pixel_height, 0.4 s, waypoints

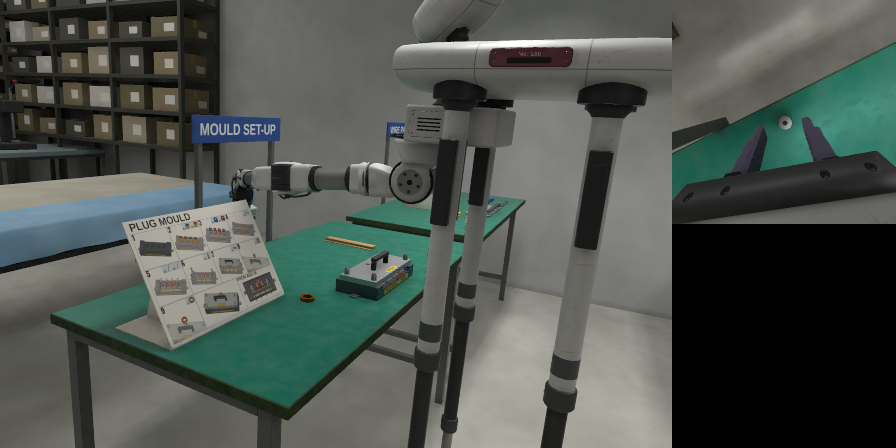R -336 447 1676, -18 97 17, 67 0 74, 50. Base. Camera 523, 1 22 98, 100 -6 0

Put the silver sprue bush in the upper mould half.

R235249030501497501500 B500500500
